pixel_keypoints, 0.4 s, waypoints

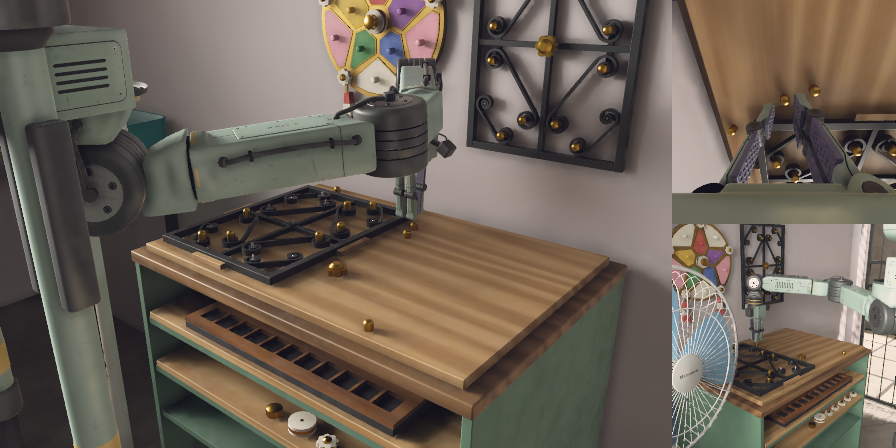R 148 -34 1244, 2 93 36, -68 28 -68, 24. Base. Camera 477, -2 -93 -36

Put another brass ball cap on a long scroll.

R575401507
